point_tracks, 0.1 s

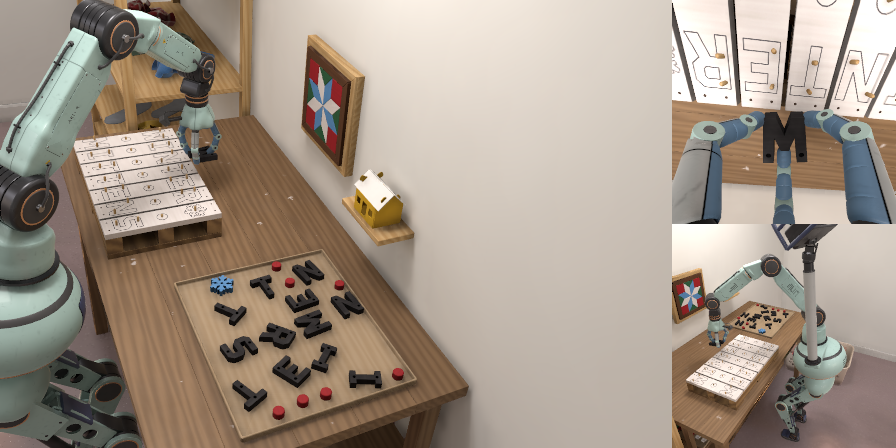R -376 -193 1821, -10 81 58, -3 -58 81, 48, tips 0 -32 147, 28 16 147, -27 15 146. Base. Camera 1077, 9 -81 -58
0: (196.2, 112.3, 1.752)
1: (195.5, 158.4, 1.794)
2: (198.8, 146.1, 1.849)
3: (0.000, -0.032, 0.147)
4: (0.028, 0.016, 0.147)
5: (-0.027, 0.015, 0.146)
base: (0.000, 0.000, 0.000)

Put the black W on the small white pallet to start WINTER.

0: (183.9, 103.3, 1.784)
1: (183.5, 147.4, 1.833)
2: (186.8, 138.2, 1.876)
3: (0.000, -0.023, 0.144)
4: (0.018, 0.005, 0.143)
5: (-0.021, 0.012, 0.144)
